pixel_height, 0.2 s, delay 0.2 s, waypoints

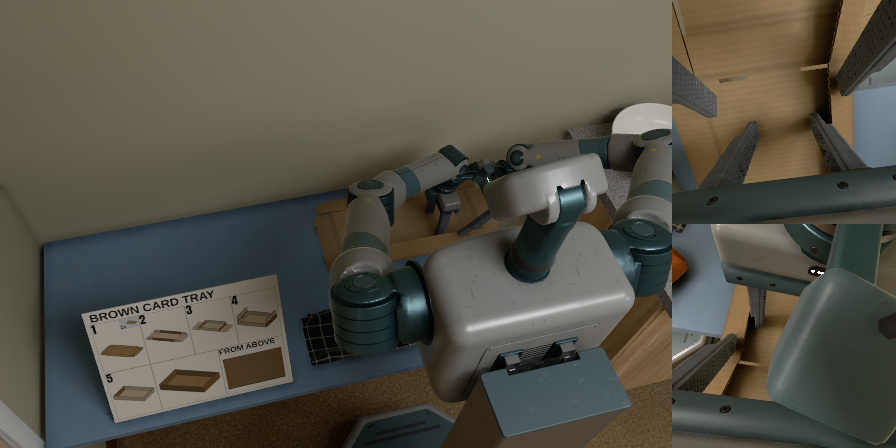R 389 1503 1103, -55 83 -7, -25 -8 97, 128. L 337 1536 1092, 0 100 0, 25 0 -97, 71. Base. Camera 1550, 3 82 57, 100 -4 0

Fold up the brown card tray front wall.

R453210046503501500500 L433223002500501500500 B500500500
